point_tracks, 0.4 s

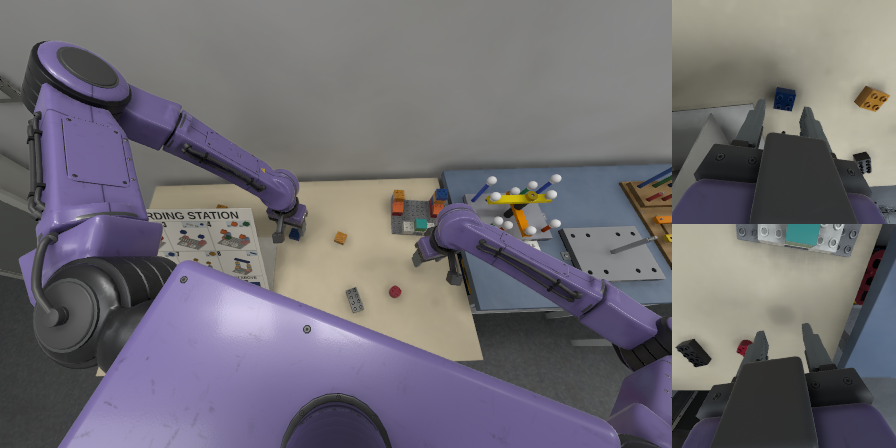R 248 95 705, 0 43 90, 97 -22 10, 50. L -129 12 772, 0 44 90, 96 25 -12, 51. Base. Head 20 64. Camera 759, 0 -43 -90
0: (441.6, 241.5, 0.597)
1: (413.4, 260.5, 0.701)
2: (437.3, 254.5, 0.709)
10: (285.0, 207.5, 0.664)
11: (303.1, 230.2, 0.768)
12: (281.0, 224.2, 0.776)
base: (0.000, 0.000, 0.000)
head: (0.351, 1.122)

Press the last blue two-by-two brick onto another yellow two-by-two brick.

0: (441.6, 241.4, 0.597)
1: (413.4, 260.5, 0.701)
2: (437.3, 254.5, 0.709)
10: (286.1, 211.1, 0.680)
11: (303.7, 232.8, 0.783)
12: (282.1, 226.9, 0.792)
head: (0.349, 1.121)
